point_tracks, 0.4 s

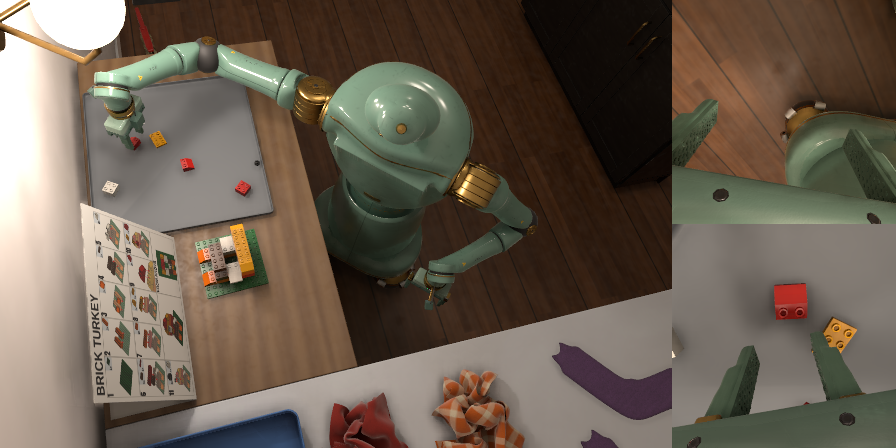R -548 -235 1427, -10 42 90, 30 -85 43, 46. L 288 228 1730, -11 42 90, -86 -49 13, 110. Base. Camera 2122, 11 -42 -90
0: (121.3, 109.2, 1.319)
1: (127.4, 146.0, 1.413)
2: (138.7, 126.9, 1.442)
10: (432.5, 280.5, 1.622)
11: (405.1, 282.4, 1.739)
12: (440.0, 302.3, 1.722)
base: (0.000, 0.000, 0.000)

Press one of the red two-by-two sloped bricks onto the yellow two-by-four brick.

0: (115.3, 106.4, 1.339)
1: (119.6, 141.7, 1.434)
2: (134.7, 124.6, 1.461)
10: (432.4, 280.6, 1.623)
11: (405.1, 282.5, 1.739)
12: (440.0, 302.4, 1.722)
